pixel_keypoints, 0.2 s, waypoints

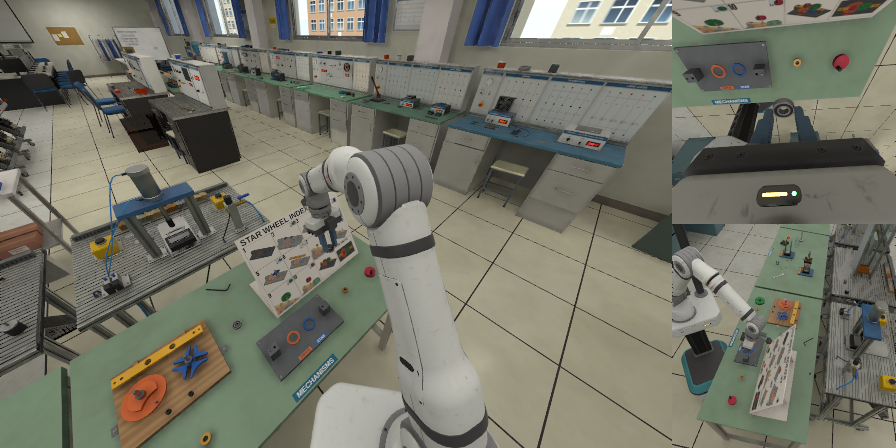R -20 72 750, 20 86 47, 70 -46 54, 30. Base. Camera 835, 0 -76 -65

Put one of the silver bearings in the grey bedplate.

R476509482484556497487551477 B500500500
